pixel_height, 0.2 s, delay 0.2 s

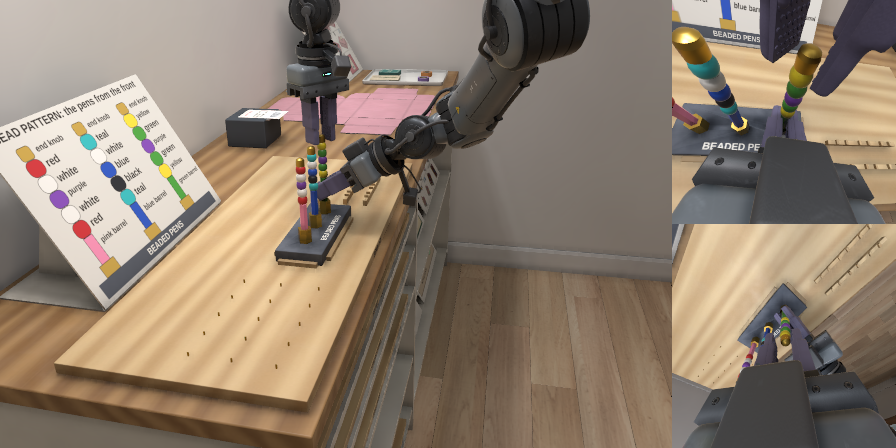R -39 315 1041, 0 100 0, 79 0 61, 24. L -38 417 1041, -80 53 30, 35 0 93, 10. Base. Camera 502, -2 42 91, 100 4 0

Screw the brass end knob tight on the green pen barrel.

R320134187500501500485 L323188085500500500490 B500500500
